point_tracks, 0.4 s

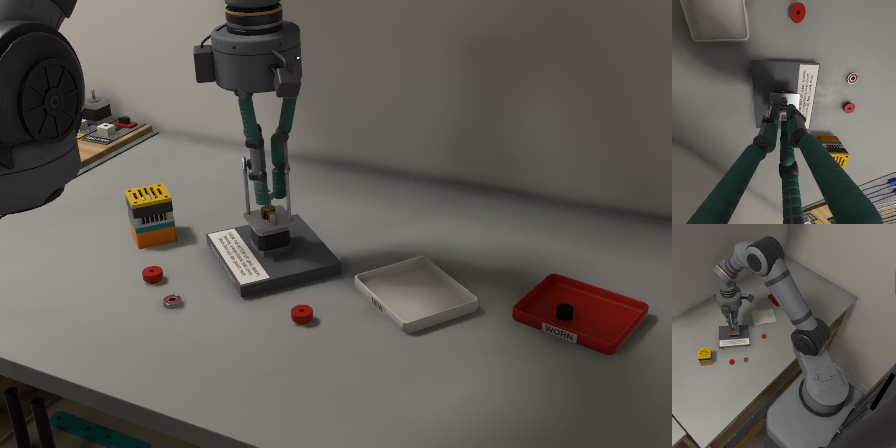R -84 -43 1045, 3 89 45, -37 43 -82, 13. Base. Camera 535, -3 -89 -46
0: (259.2, 94.3, 0.991)
1: (271.9, 182.9, 1.058)
2: (260.2, 193.7, 1.031)
base: (0.000, 0.000, 0.000)

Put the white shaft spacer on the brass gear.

0: (259.8, 103.6, 0.996)
1: (271.6, 192.1, 1.062)
2: (261.8, 201.2, 1.039)
